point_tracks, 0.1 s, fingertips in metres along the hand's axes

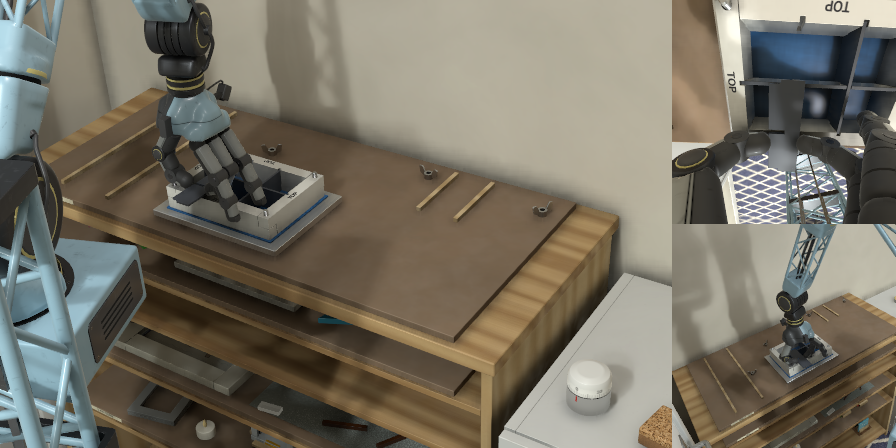R -224 -58 1840, 5 86 50, 82 25 -51, 30, tips 0 -28 158, 30 100 175, 0 25 160, -30 94 176. Camera 1010, -6 -84 -54
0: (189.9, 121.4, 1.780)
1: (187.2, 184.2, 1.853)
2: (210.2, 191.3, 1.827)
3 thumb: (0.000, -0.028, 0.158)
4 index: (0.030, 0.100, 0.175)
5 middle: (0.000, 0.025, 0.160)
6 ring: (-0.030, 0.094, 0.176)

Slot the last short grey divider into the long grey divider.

0: (190.4, 123.0, 1.782)
1: (188.2, 185.9, 1.854)
2: (210.1, 192.6, 1.830)
3 thumb: (0.000, -0.028, 0.157)
4 index: (0.030, 0.101, 0.175)
6 ring: (-0.030, 0.095, 0.176)
